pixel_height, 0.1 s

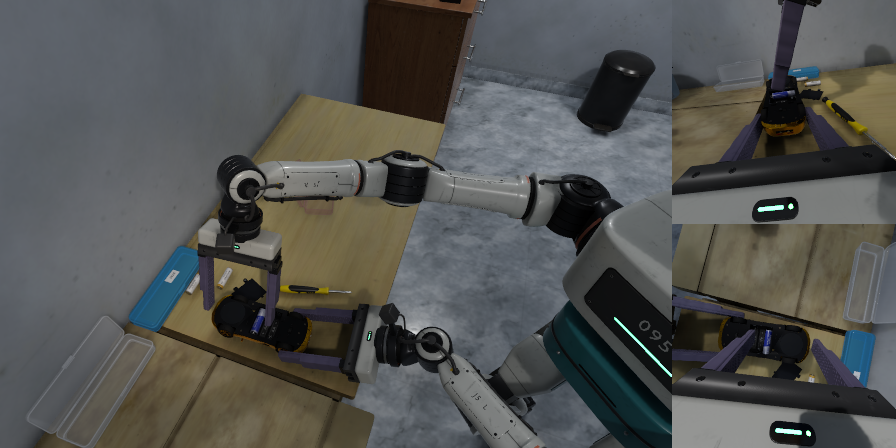R -171 699 403, -12 94 -32, -97 -3 25, 106. L -74 751 379, -94 26 24, 24 0 97, 78. Camera 778, 1 75 66, 100 -1 0

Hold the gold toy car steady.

R238308078 L296334028500500500490
